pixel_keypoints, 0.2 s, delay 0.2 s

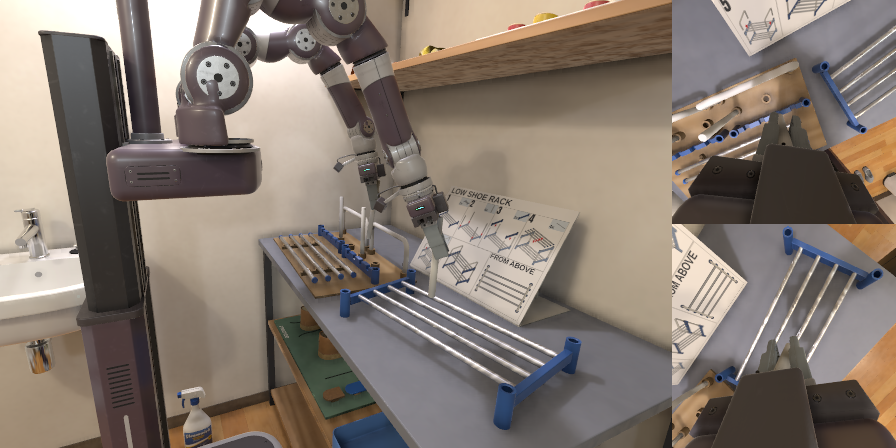R 219 55 757, 39 91 13, -30 26 -92, 18. L 119 -58 1079, 21 97 16, -21 20 -96, 18. Base. Camera 446, 2 -97 -26

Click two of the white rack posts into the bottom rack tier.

R607464370631553347629559367 L548418453556481456557479442 B500500500
